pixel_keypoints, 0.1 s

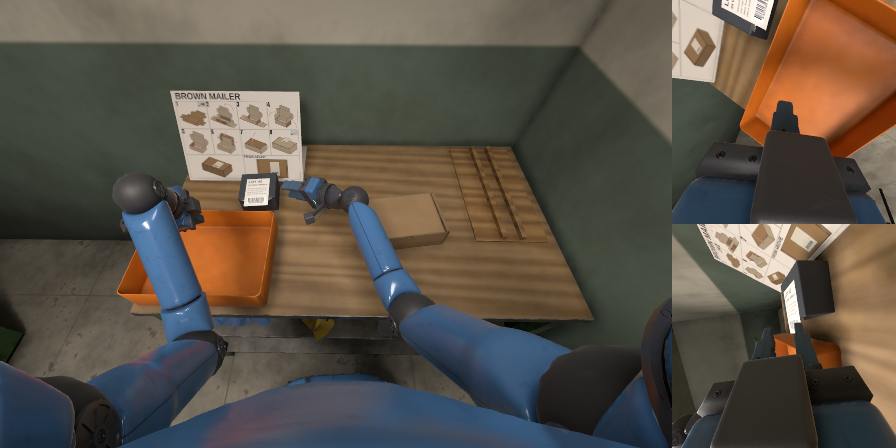R -138 -104 850, -83 -19 52, 37 50 78, 30. L -357 -12 726, -2 19 98, 28 94 -18, 0. Base. Head -3 56. Camera 1607, 0 -56 -83

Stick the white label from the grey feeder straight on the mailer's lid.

R485463526 L340483534 B500500500
